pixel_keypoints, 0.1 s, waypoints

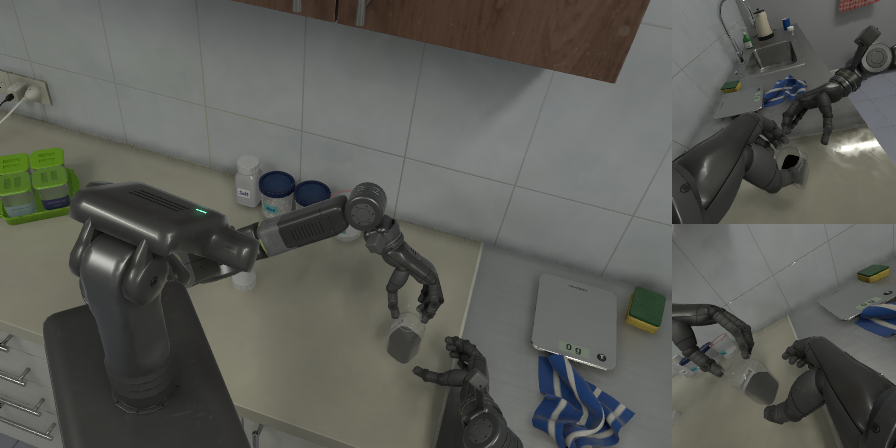R 185 247 1153, -66 -17 73, 72 -44 54, 78, tips 15 0 124, 21 93 125, 4 93 125, -12 94 122, -28 95 107. L 138 166 1153, -9 93 36, -99 -11 1, 37, tips 15 -21 124, 20 -73 125, 4 -73 125, -12 -67 122, -28 -69 110. Camera 1030, 7 -73 -68

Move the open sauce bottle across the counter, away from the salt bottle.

R647725509578712511608673506t500505501i500495501m500498500r500497500l500497501 L581549506561634505583638505t502473492i500516497m500508498r500500500l500500500
